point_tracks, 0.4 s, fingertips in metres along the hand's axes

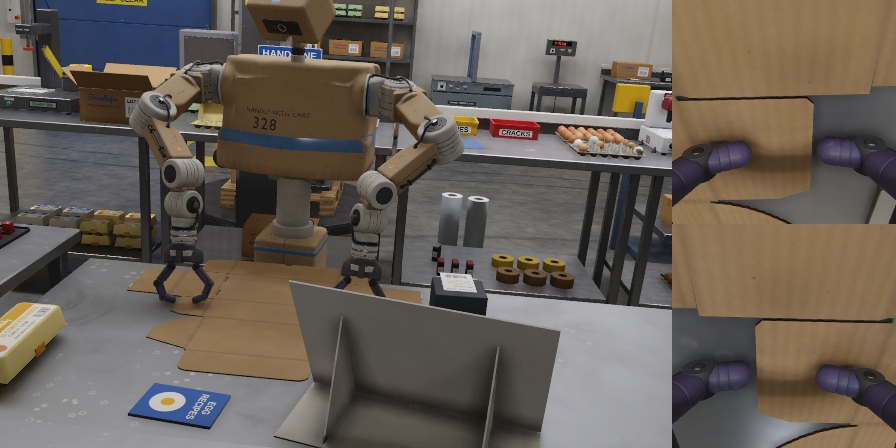R -357 188 1656, -2 100 9, 100 2 -7, 38, tips 0 -28 129, 0 27 129. L 45 220 1630, -13 99 9, 99 13 -6, 39, tips 0 28 129, 0 -28 129. Base. Camera 693, 6 -95 -30
0: (182.7, 252.4, 1.646)
1: (170.6, 302.7, 1.659)
2: (195.1, 303.5, 1.654)
3 thumb: (0.000, -0.028, 0.129)
4 index: (0.000, 0.027, 0.129)
10: (361.0, 267.3, 1.619)
11: (367.1, 320.1, 1.628)
12: (341.6, 316.5, 1.632)
13 thumb: (0.000, 0.028, 0.129)
14 index: (0.000, -0.028, 0.129)
base: (0.000, 0.000, 0.000)

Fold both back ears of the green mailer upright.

0: (183.8, 253.9, 1.648)
1: (170.8, 304.1, 1.661)
2: (196.6, 305.0, 1.657)
3 thumb: (0.000, -0.029, 0.131)
4 index: (0.000, 0.029, 0.131)
10: (360.2, 268.6, 1.621)
11: (366.4, 321.4, 1.631)
12: (340.6, 317.7, 1.635)
13 thumb: (0.000, 0.028, 0.130)
14 index: (0.000, -0.029, 0.131)
